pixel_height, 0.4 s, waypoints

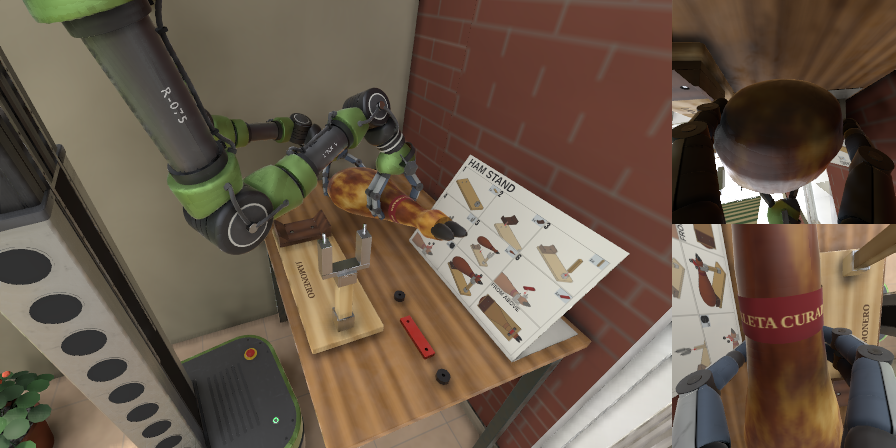R 137 431 621, 5 97 -23, -94 -3 -34, 66, tips 0 -40 145, 12 40 147, -12 45 147. L 38 516 886, 43 67 -61, 89 -21 40, 126, tips 0 74 145, 12 -67 148, -12 -81 144. Base. Camera 646, 0 61 79, 100 0 0

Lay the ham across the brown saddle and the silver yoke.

R347183303478499491485t500533490i500472494m500471495 L314183166476502492490t500462507i500526504m500537510 B500500500
